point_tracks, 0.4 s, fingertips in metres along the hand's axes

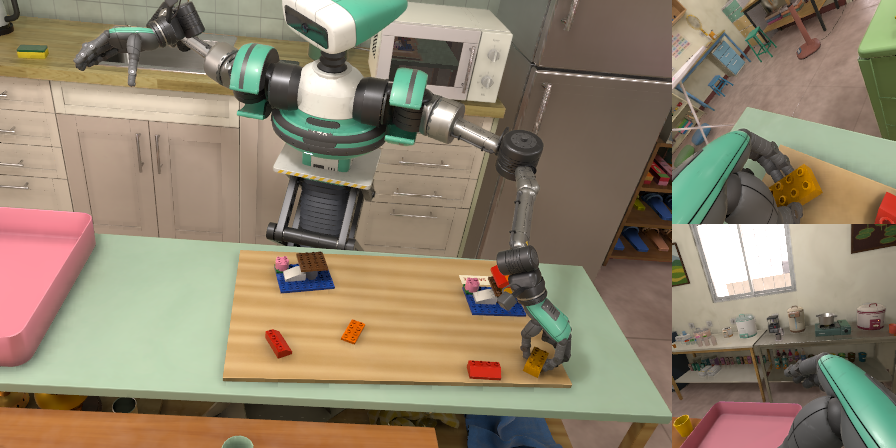R -492 -328 1228, -33 90 -27, -93 -36 -6, 96, tips 15 -12 123, 21 106 124, 4 106 125, -13 107 122, -28 104 102. L 418 278 1186, -10 83 55, -83 -37 41, 26, tips 15 -25 124, 23 -65 126, 6 -65 125, -10 -40 63, -21 -39 56. Base. Camera 1677, 10 -83 -55
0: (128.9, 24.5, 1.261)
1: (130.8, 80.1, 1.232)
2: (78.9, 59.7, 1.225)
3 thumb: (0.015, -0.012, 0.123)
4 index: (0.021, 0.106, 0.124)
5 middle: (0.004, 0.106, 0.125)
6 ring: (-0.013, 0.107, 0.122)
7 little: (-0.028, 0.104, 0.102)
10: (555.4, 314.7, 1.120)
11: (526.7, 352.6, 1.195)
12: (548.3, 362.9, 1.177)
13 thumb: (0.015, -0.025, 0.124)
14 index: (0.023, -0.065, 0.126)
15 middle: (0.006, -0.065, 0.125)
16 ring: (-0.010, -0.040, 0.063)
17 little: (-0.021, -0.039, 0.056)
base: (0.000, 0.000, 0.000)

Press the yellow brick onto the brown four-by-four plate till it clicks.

0: (128.9, 24.4, 1.261)
1: (130.8, 80.0, 1.232)
2: (78.9, 59.7, 1.225)
10: (544.5, 302.8, 1.123)
11: (521.9, 344.5, 1.193)
12: (536.0, 351.7, 1.177)
13 thumb: (0.018, -0.055, 0.113)
14 index: (0.022, -0.049, 0.120)
15 middle: (0.005, -0.052, 0.120)
16 ring: (-0.010, -0.040, 0.059)
17 little: (-0.021, -0.040, 0.053)
